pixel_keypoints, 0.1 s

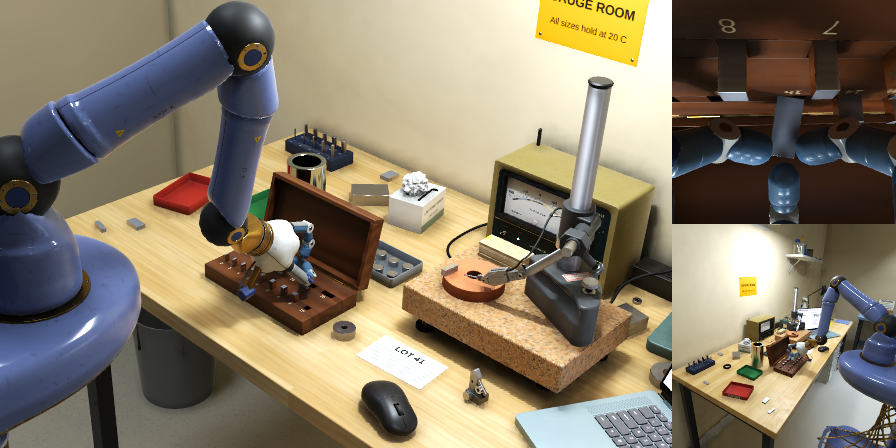R -55 64 1707, 46 27 85, -44 -76 48, 13, tips 0 -16 133, 14 8 133, -9 5 130. Base. Camera 942, 3 -87 -48

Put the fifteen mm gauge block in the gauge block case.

R432529500470561502465547498t500504497i497494497m500500500 B500500500
